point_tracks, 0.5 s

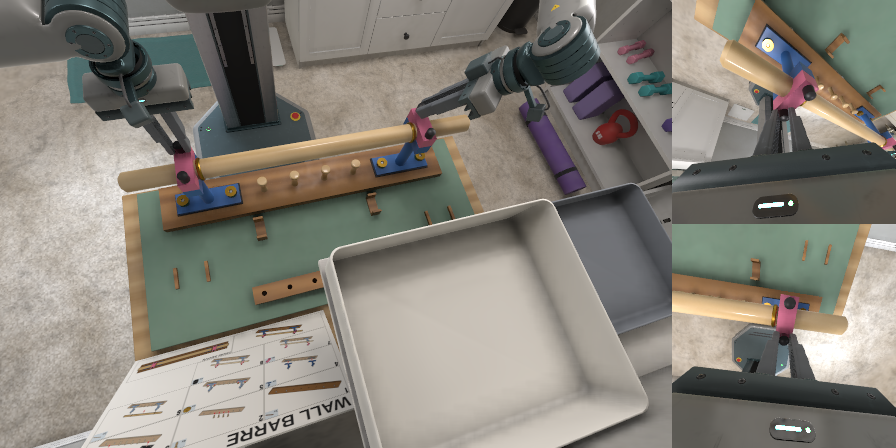R -301 -150 581, -11 30 95, -96 21 -18, 18. L 198 -255 671, -54 0 84, -50 81 -32, 18. Base. Camera 772, 11 -30 -95
0: (147.1, 101.1, 0.468)
1: (187.1, 142.3, 0.585)
2: (165.9, 145.6, 0.578)
10: (476.3, 86.1, 0.571)
11: (421.8, 112.5, 0.665)
12: (428.7, 100.8, 0.677)
base: (0.000, 0.000, 0.000)

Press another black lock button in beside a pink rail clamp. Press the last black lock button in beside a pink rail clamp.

0: (150.9, 106.4, 0.480)
1: (184.3, 146.4, 0.596)
2: (173.5, 148.1, 0.592)
10: (471.0, 89.3, 0.582)
11: (420.1, 112.4, 0.680)
12: (423.7, 106.2, 0.686)
